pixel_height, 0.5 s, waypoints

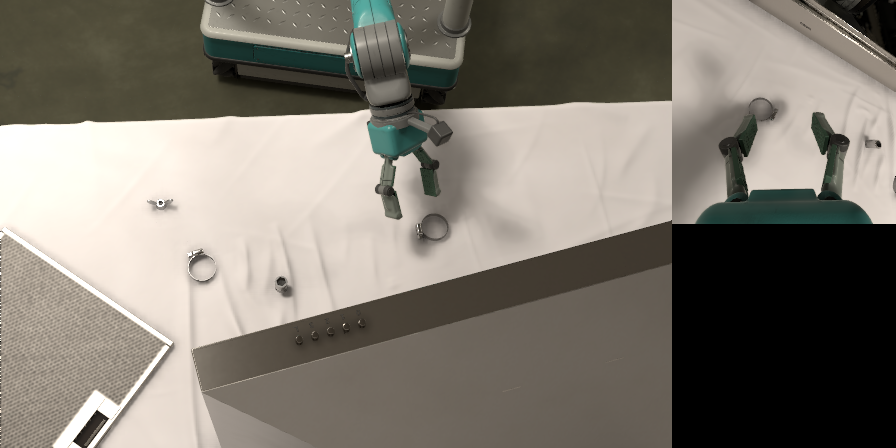R 163 1524 631, 25 69 -69, -74 -32 -59, 70. Camera 1597, 3 93 36, 100 -3 0

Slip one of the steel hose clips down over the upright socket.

R431209046495533454500
